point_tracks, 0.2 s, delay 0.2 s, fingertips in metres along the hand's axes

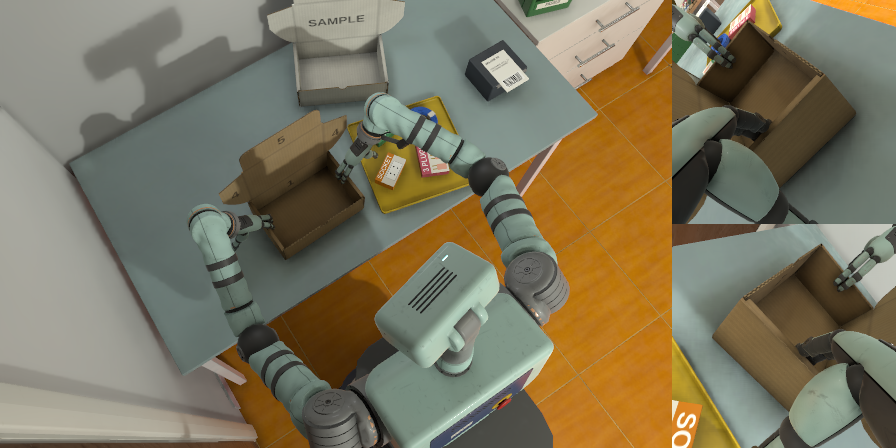R 59 -146 1549, 11 30 95, -81 58 -9, 81, tips 13 -14 101, 18 94 102, 3 93 104. L -207 33 1488, -6 40 91, -81 51 -28, 81, tips 12 14 102, 18 -95 101, 3 -93 103. Base. Camera 2256, -2 -34 -94
0: (353.9, 147.5, 1.436)
1: (373.4, 155.7, 1.554)
2: (342.2, 178.0, 1.545)
3 thumb: (0.013, -0.014, 0.101)
4 index: (0.018, 0.094, 0.102)
5 middle: (0.003, 0.093, 0.104)
10: (248.5, 216.4, 1.378)
11: (234.4, 246.7, 1.474)
12: (268.9, 225.9, 1.502)
13 thumb: (0.012, 0.014, 0.102)
14 index: (0.018, -0.095, 0.101)
15 middle: (0.003, -0.093, 0.103)
base: (0.000, 0.000, 0.000)

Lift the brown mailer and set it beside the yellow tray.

0: (350.5, 142.8, 1.398)
1: (371.4, 152.3, 1.515)
2: (338.4, 173.8, 1.508)
3 thumb: (0.013, -0.015, 0.101)
4 index: (0.017, 0.075, 0.107)
5 middle: (0.003, 0.092, 0.103)
10: (251.1, 210.0, 1.361)
11: (236.7, 241.0, 1.457)
12: (271.5, 220.1, 1.485)
14 index: (0.018, -0.076, 0.107)
15 middle: (0.003, -0.092, 0.104)
